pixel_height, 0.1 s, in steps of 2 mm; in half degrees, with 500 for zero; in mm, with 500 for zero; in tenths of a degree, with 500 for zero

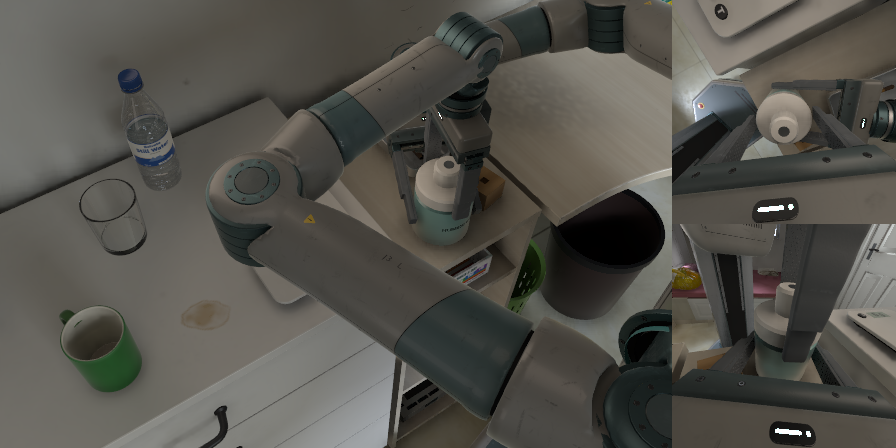R 152 861 681, 16 34 -93, -99 0 -17, 93. L 150 807 691, 0 100 0, -29 0 96, 104. Base. Camera 1661, -2 79 61, 100 2 0

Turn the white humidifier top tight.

R443209400500500500490 L445183427500438500500 B500500500
